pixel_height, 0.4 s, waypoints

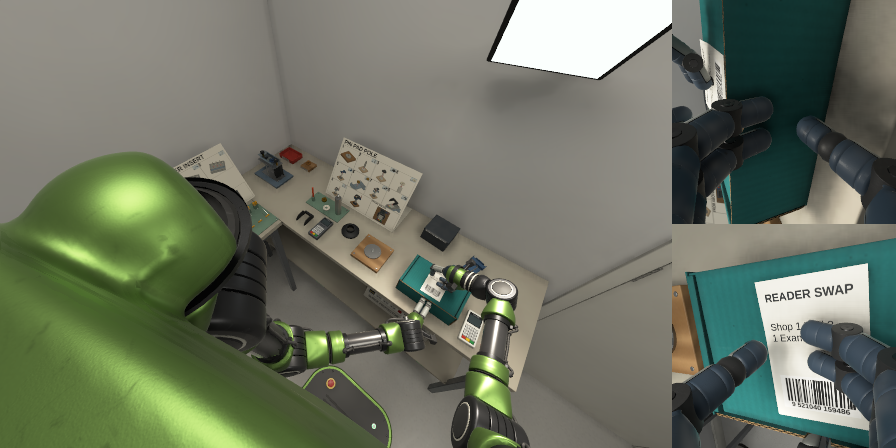R 373 821 383, -17 89 42, 70 41 -59, 24, tips 0 -20 145, 12 19 146, -12 23 148. L 315 878 295, 58 42 70, -27 91 -32, 16, tips 0 17 145, 12 -16 146, -12 -15 147. Base. Camera 929, 0 79 61, 100 0 0

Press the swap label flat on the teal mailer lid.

R429287099499500501509t500500500i500500500m500518502 L421305050500500500501t500500500i500500500m500499500 B500500500
